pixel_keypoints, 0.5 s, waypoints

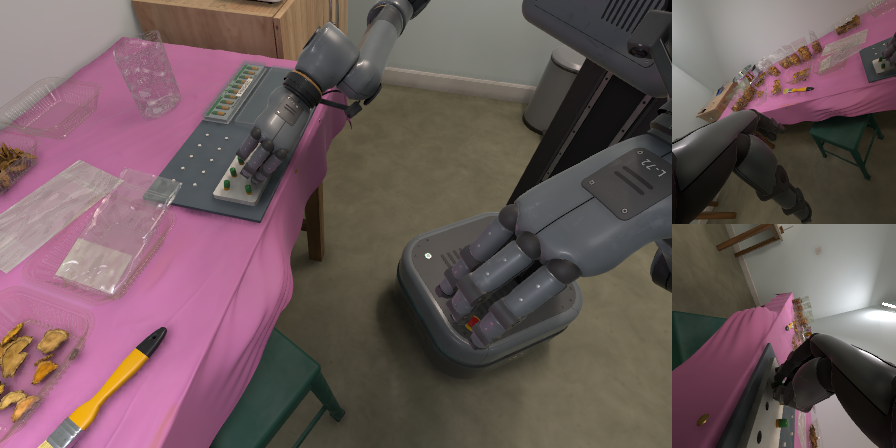R -134 -89 620, -62 55 56, -15 62 -77, 3, tips 16 35 124, 24 56 125, 6 54 124, -13 40 66. L 152 43 313, 0 62 78, 93 -29 24, 96, tips 17 13 122, 29 -106 123, 6 -107 125, -18 -107 121. Camera 1206, 1 -62 -78

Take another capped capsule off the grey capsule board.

R459327485421401484417410490t502505498i500496499m500501500r500500496 L757417500732543500621608500
